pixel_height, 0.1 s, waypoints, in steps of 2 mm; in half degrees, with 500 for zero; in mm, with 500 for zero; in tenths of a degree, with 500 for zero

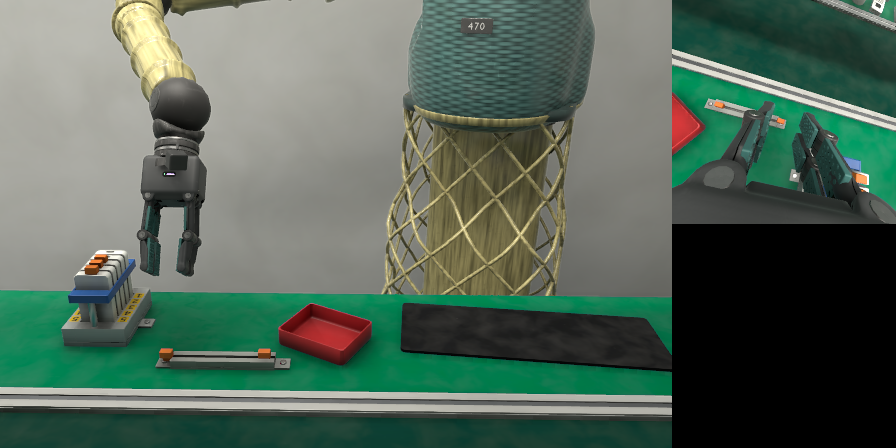R -232 362 759, -1 82 -57, -100 0 2, 36. Base. Camera 1257, 0 37 93, 100 0 0

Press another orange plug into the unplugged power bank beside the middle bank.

R199278438500500500500 B500500500
